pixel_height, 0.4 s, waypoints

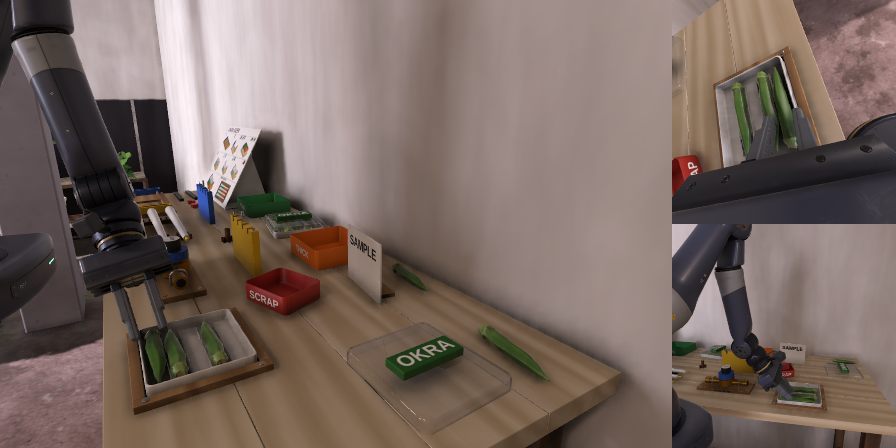R -268 288 508, 41 76 -51, -87 17 -45, 25. Base. Camera 329, -1 27 96, 100 2 0

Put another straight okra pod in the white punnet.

R149316056499500499503
